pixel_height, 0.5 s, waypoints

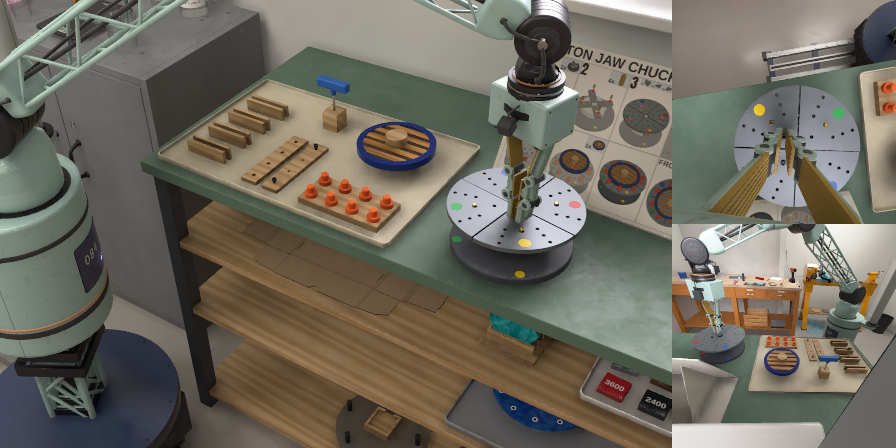R 295 904 1181, 0 100 0, -62 0 78, 7. Base. Camera 1025, -2 62 78, 100 4 0

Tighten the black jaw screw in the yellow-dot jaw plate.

R519206121500597500493 B500500500
